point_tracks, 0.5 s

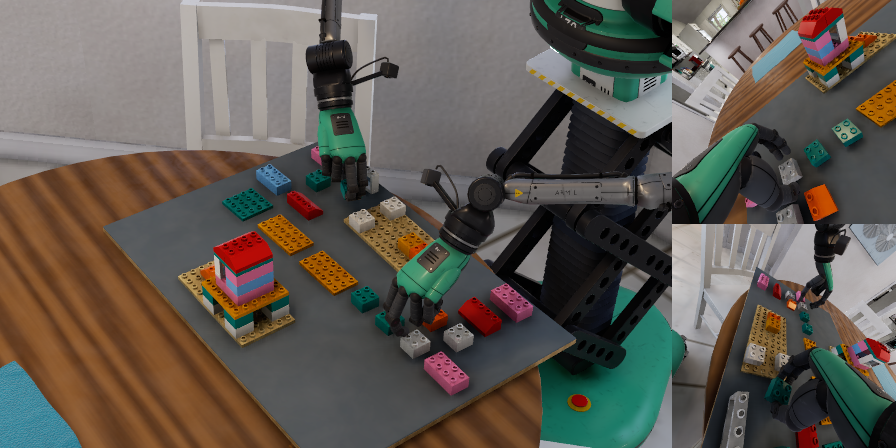R 25 -65 1874, -1 79 62, 22 60 -77, 27, tips 15 26 124, 24 68 125, 7 68 125, -9 41 57, -21 41 52. L 117 138 1607, 0 78 62, 82 -36 45, 40, tips 15 -19 124, 24 -74 125, 7 -74 125, -10 -41 66, -22 -39 59. Base. Camera 1162, 1 -79 -62
0: (350.7, 126.1, 1.800)
1: (346.4, 177.2, 1.892)
2: (352.8, 193.0, 1.856)
3: (0.015, 0.026, 0.124)
4: (0.024, 0.068, 0.125)
5: (0.007, 0.068, 0.125)
6: (-0.009, 0.041, 0.057)
7: (-0.021, 0.041, 0.052)
10: (418.7, 254.3, 1.532)
11: (430.4, 308.6, 1.621)
12: (398.2, 324.8, 1.594)
13: (0.015, -0.019, 0.124)
14: (0.024, -0.074, 0.125)
15: (0.007, -0.074, 0.125)
16: (-0.010, -0.041, 0.066)
17: (-0.022, -0.039, 0.059)
base: (0.000, 0.000, 0.000)

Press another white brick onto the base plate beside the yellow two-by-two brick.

0: (350.7, 126.0, 1.800)
1: (347.4, 179.6, 1.887)
2: (351.7, 190.4, 1.862)
3: (0.016, 0.037, 0.121)
4: (0.023, 0.063, 0.124)
5: (0.006, 0.063, 0.124)
6: (-0.010, 0.043, 0.056)
10: (419.2, 262.5, 1.525)
11: (430.5, 317.0, 1.613)
12: (398.4, 333.2, 1.585)
15: (0.006, -0.074, 0.125)
17: (-0.021, -0.039, 0.059)
